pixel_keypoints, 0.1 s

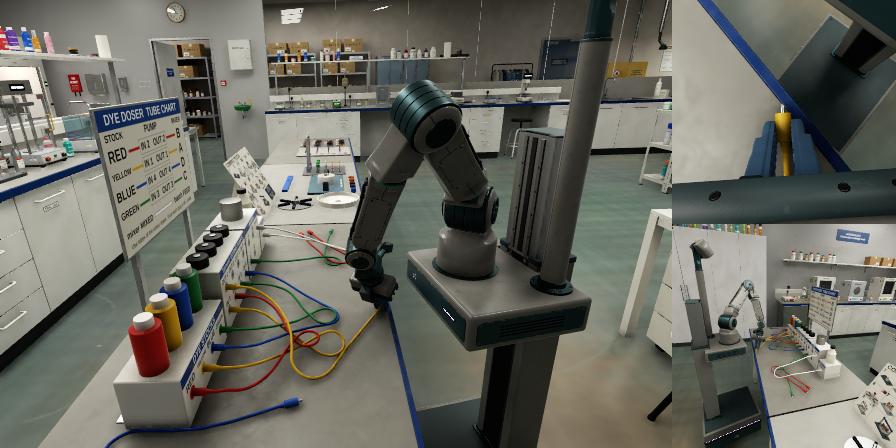R 121 217 1057, 28 70 66, 83 17 -53, 13. Base. Camera 599, -3 -94 -35

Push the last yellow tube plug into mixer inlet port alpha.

R529560483536599482542603489 B500500500
